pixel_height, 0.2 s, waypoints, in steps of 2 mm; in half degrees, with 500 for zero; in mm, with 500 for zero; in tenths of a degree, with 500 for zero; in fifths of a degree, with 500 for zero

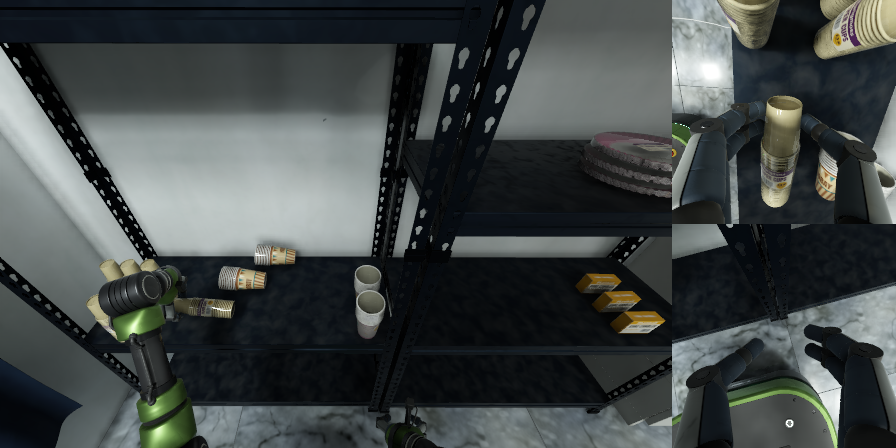R 173 845 214, 12 84 52, 98 -3 -18, 44, tips 0 -31 145, 12 30 146, -12 31 146. L -439 618 425, -17 96 20, 0 -20 98, 35, tips 0 25 145, 12 -26 146, -12 -28 147. Base. Head 0 38. Camera 1277, 0 62 79, 100 0 0

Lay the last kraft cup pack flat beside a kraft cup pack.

R399420216500500500501t500500500i500499500m500500500 L171294343516522532485t500486496i500512497m500513497 B500500500
